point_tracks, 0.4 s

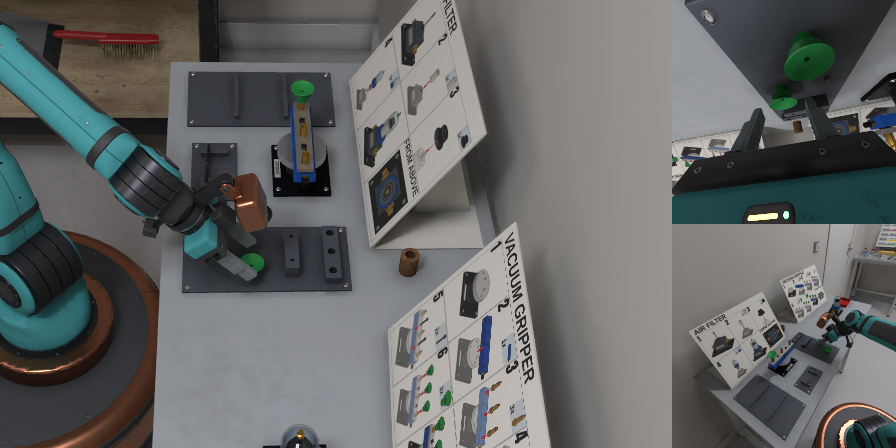R -140 51 1729, 60 50 62, -7 -75 66, 57. Camera 1370, 7 -67 -74
0: (194.3, 216.8, 1.654)
1: (246.5, 274.3, 1.703)
2: (245.8, 236.8, 1.754)

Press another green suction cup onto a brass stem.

0: (199.0, 223.4, 1.666)
1: (250.8, 280.3, 1.715)
2: (250.0, 242.9, 1.766)
